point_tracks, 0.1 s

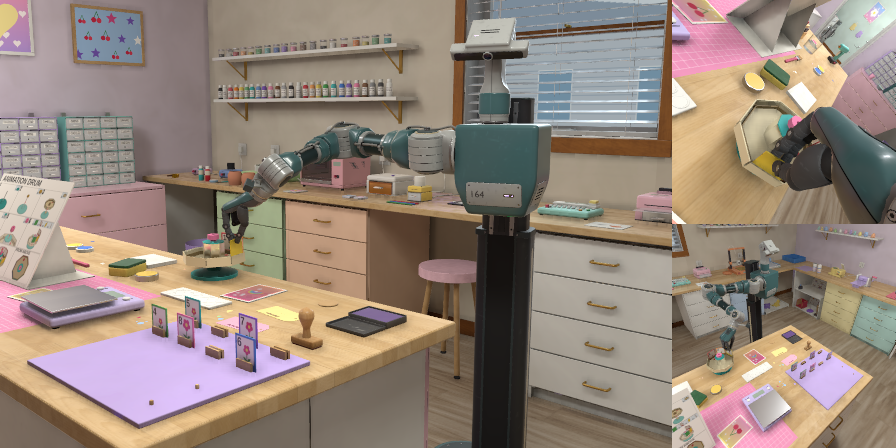R -273 38 1870, -8 97 23, -91 -17 38, 0, tips 15 38 124, 23 51 126, 6 50 126, -10 42 56, -22 42 51. Base. Camera 459, 0 -99 -16
0: (235.6, 193.5, 1.842)
1: (236.6, 237.9, 1.866)
2: (230.2, 236.6, 1.874)
3: (0.015, 0.038, 0.124)
4: (0.023, 0.051, 0.126)
5: (0.006, 0.050, 0.126)
6: (-0.010, 0.042, 0.056)
7: (-0.022, 0.042, 0.051)
base: (0.000, 0.000, 0.000)

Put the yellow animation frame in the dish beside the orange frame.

0: (238.4, 194.1, 1.853)
1: (237.6, 238.7, 1.870)
2: (231.3, 237.3, 1.878)
3: (0.017, 0.051, 0.119)
4: (0.022, 0.044, 0.123)
5: (0.005, 0.044, 0.122)
6: (-0.011, 0.042, 0.056)
7: (-0.021, 0.041, 0.051)
